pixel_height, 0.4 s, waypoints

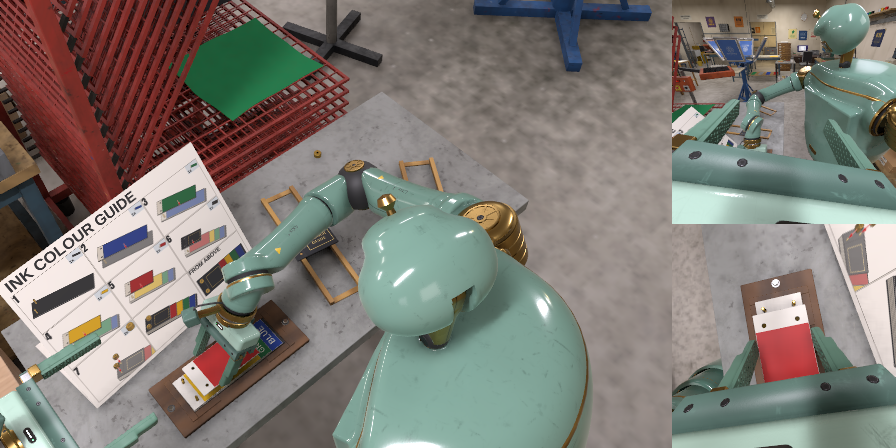R -218 1145 538, -37 87 -33, -68 -1 74, 69. L -255 763 334, 74 7 67, 64 23 -73, 110. Base. Camera 1201, 0 80 60, 100 0 0

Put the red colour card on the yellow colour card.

R210364057500500500490 B500500500
